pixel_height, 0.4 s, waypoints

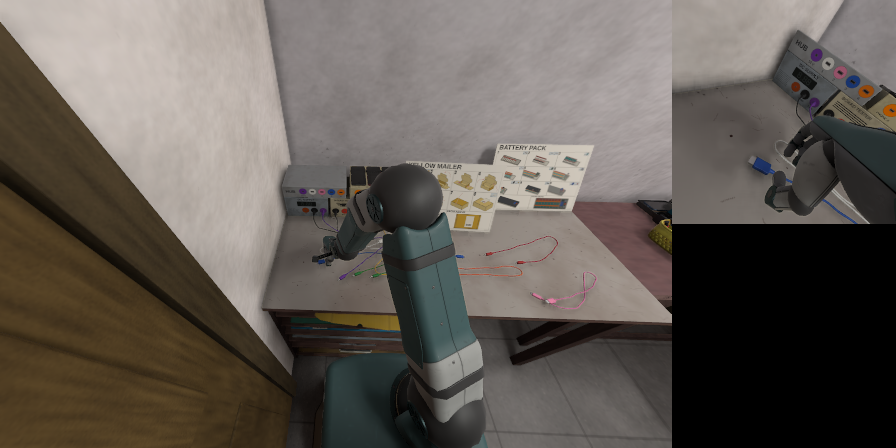R -37 725 491, -17 99 -3, -17 0 99, 14, tips 17 27 106, 17 68 108, 6 44 74. Base. Camera 757, 0 74 68, 100 0 0

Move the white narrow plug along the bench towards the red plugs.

R334253041502501495494t501503500i501496500m500500501 B500500500
